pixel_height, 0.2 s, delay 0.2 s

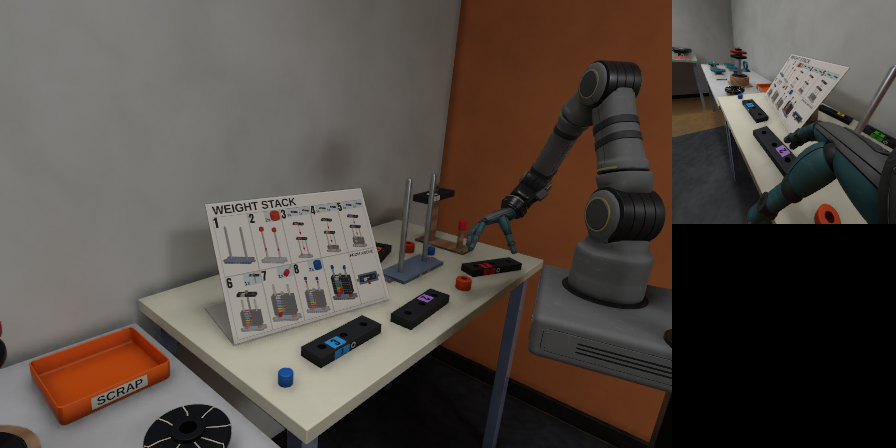R 401 353 1005, -9 81 -58, -99 0 15, 81, tips 13 -10 103, 18 89 104, 3 90 105. Base. Camera 515, 1 30 96, 100 -5 0

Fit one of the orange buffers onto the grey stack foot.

R492247162t500500500i500500500 B516507462
